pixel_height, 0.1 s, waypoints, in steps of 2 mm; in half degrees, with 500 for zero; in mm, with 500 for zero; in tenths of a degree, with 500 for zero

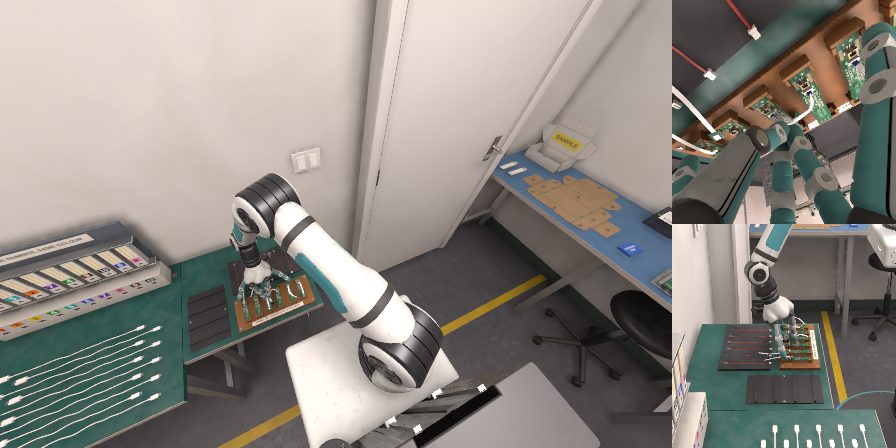R -269 880 366, 18 90 -40, 37 -44 -82, 0, tips 0 -4 148, 98 -32 141, 6 5 151, -6 5 151, -98 -31 140. Base. Camera 1731, 0 77 63, 100 0 0

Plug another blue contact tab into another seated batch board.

R265294426507500503508t500490499i511496492m502508497r497507498l488495491 B500499500
